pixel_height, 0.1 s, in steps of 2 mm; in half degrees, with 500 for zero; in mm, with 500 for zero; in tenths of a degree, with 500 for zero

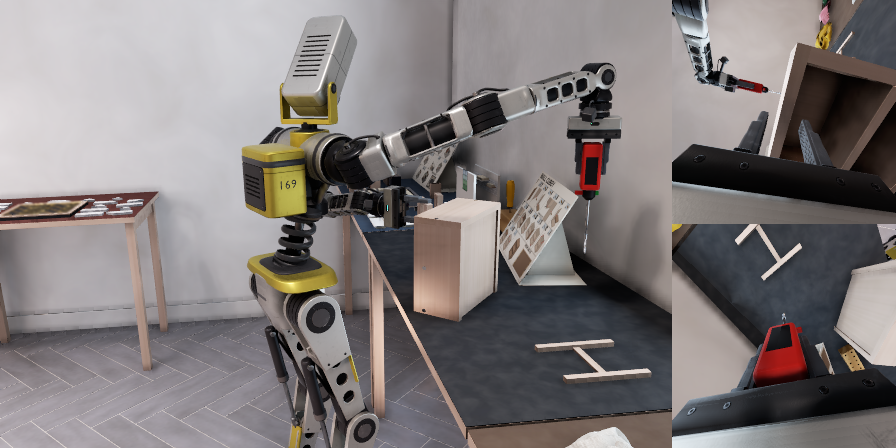R 585 247 1374, 1 100 0, -95 0 30, 42. L 229 379 1560, 80 0 -60, 0 100 0, 44. Base. Camera 1432, -1 25 97, 100 3 0

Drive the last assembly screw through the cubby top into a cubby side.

R590168593500500500490 L431211526499500499500 B500500500
